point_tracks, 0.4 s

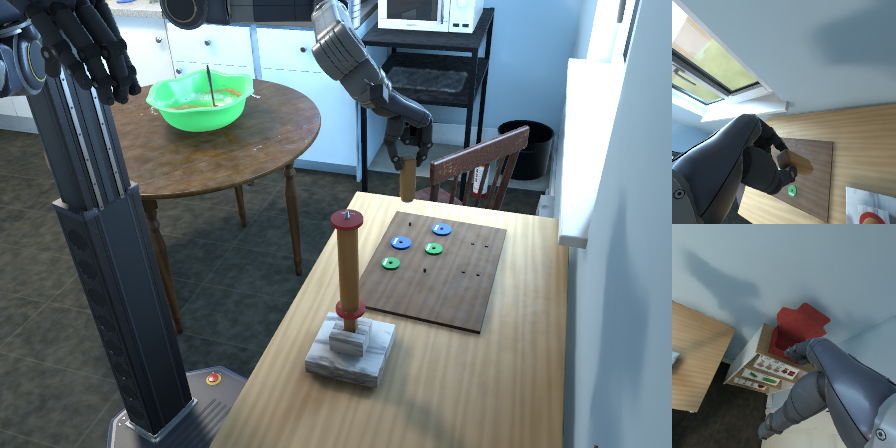R -255 -153 627, 4 83 56, 84 28 -46, 96, tips 15 -12 123, 21 106 124, 4 106 125, -13 107 122, -28 104 102. L 128 -110 1074, 5 83 56, -96 20 -21, 10, tips 16 -29 124, 15 -63 125, 7 -45 63, -10 -43 56, -22 -42 51. Base. Camera 933, -4 -83 -56
0: (52.4, -50.9, 0.560)
1: (52.0, 66.0, 0.654)
2: (125.8, 84.4, 0.600)
3: (0.015, -0.012, 0.123)
4: (0.021, 0.106, 0.124)
5: (0.004, 0.106, 0.125)
6: (-0.013, 0.107, 0.122)
7: (-0.028, 0.104, 0.102)
10: (409.1, 96.1, 1.008)
11: (399.9, 161.9, 1.071)
12: (415.5, 158.9, 1.078)
13: (0.016, -0.029, 0.124)
14: (0.015, -0.063, 0.125)
15: (0.007, -0.045, 0.063)
16: (-0.010, -0.043, 0.056)
17: (-0.022, -0.042, 0.051)
base: (0.000, 0.000, 0.000)

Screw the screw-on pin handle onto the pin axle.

0: (52.0, -50.5, 0.559)
1: (51.7, 66.3, 0.654)
2: (125.5, 84.8, 0.600)
10: (376.6, 91.9, 0.974)
11: (372.0, 160.1, 1.037)
12: (381.4, 156.7, 1.046)
13: (0.016, -0.043, 0.120)
14: (0.017, -0.050, 0.121)
17: (-0.021, -0.041, 0.051)
